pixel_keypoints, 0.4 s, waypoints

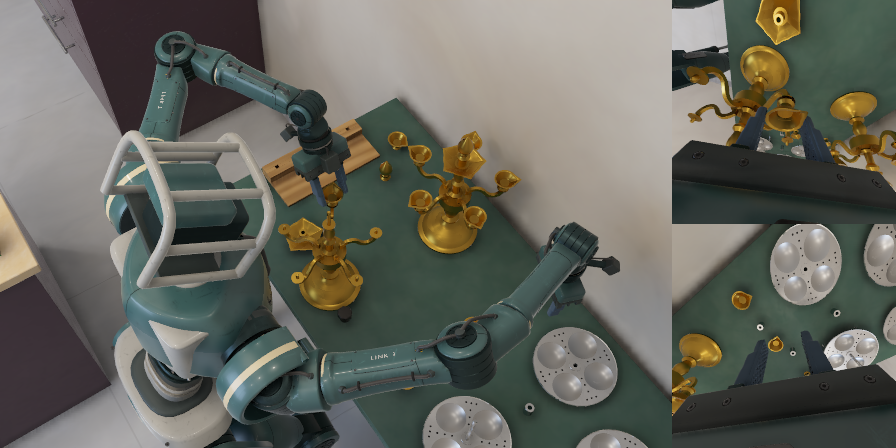R 413 144 1567, 0 52 85, 22 83 -51, 46. L -8 -64 1703, 23 77 60, 80 -50 33, 46. Base. Camera 2403, 0 -52 -86

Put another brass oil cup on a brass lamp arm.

R725565500704587500716631500 L481384502510441503481469500 B500500500
